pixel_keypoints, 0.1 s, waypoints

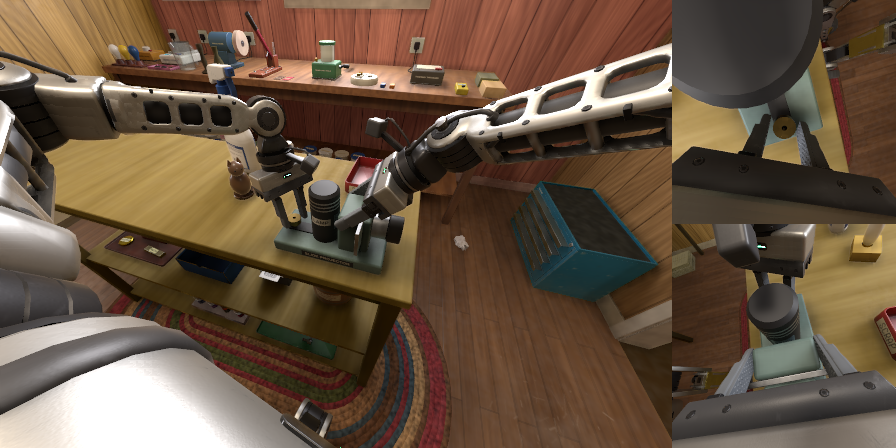R 25 -30 435, -65 37 66, 30 -67 68, 79. L -93 -15 502, 14 80 58, -74 47 -48, 37. Base. Head 27 45. Camera 1296, 0 -71 -71

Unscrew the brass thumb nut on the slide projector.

R564429501505499508518455496 L447411509445494513470484490 B500500500 E500499
